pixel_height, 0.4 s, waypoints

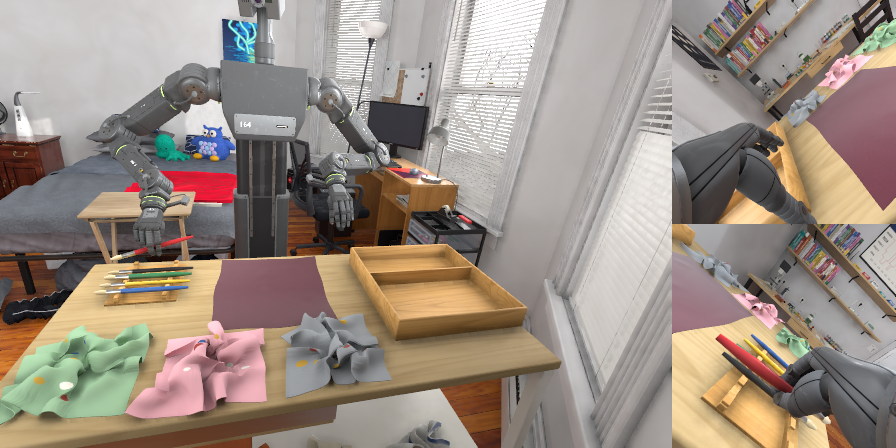R -446 439 808, 7 97 -24, 25 -25 -94, 0, tips 13 38 103, 20 44 105, 5 43 104, -8 34 53, -18 33 48. L 30 371 952, 7 97 -25, -24 26 94, 81, tips 13 10 103, 18 -89 104, 3 -90 105, -11 -90 102, -24 -88 86. Base. Camera 499, 3 37 93, 100 -8 0

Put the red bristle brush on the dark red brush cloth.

R168248069498507506500t502511496i499493497m500495497r500500497l501501497 L335221128500500500500 B500500500
